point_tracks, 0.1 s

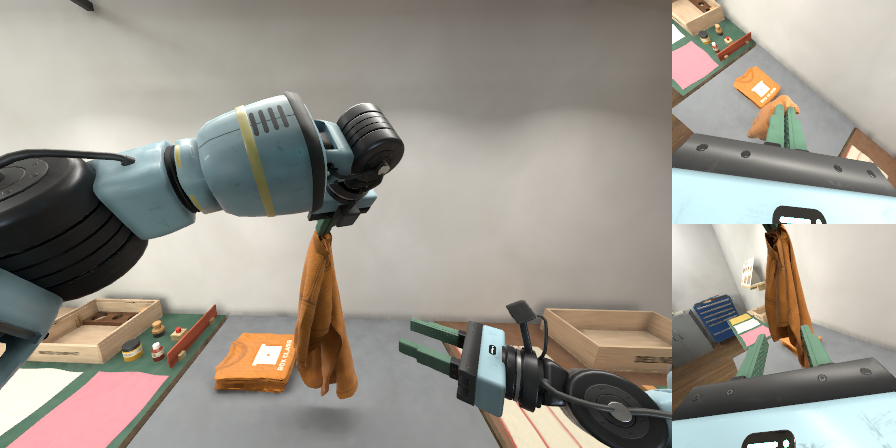R 127 186 371, -81 -8 58, 58 -22 78, 47. L -25 7 447, -31 52 79, 89 -14 44, 3. Base. Head 3 14. Camera 674, 0 -97 -24
0: (502.0, 368.2, 0.301)
1: (405.1, 348.3, 0.344)
2: (417.8, 323.7, 0.397)
10: (342.9, 187.8, 0.352)
11: (327.7, 225.8, 0.453)
12: (317.2, 227.5, 0.442)
base: (0.000, 0.000, 0.000)
head: (0.054, 0.245)

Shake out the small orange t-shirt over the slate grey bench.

0: (498.2, 373.6, 0.294)
1: (400.6, 344.7, 0.345)
2: (416.8, 322.2, 0.394)
10: (348.0, 194.1, 0.368)
11: (329.3, 232.4, 0.463)
12: (318.5, 234.5, 0.449)
head: (0.053, 0.247)
